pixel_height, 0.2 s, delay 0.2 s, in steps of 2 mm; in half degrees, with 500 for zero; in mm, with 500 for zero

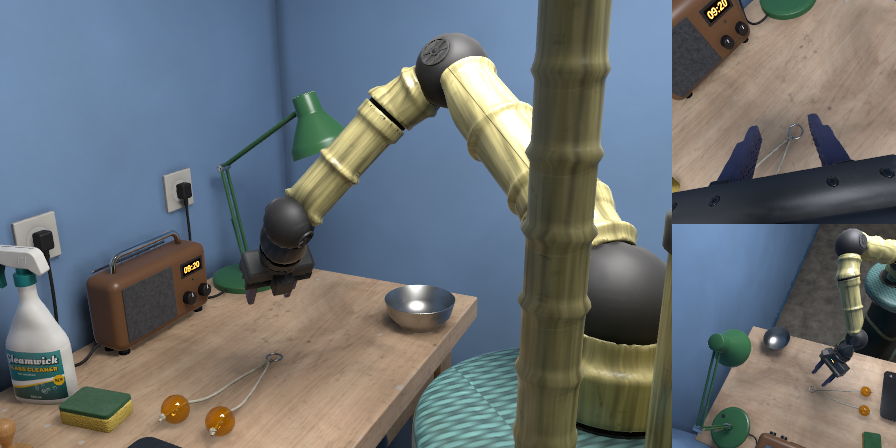R -134 458 1055, -25 76 60, 93 0 38, 55. Camera 1481, -1 30 95, 100 4 0

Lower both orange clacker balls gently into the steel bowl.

R269326475477513492500
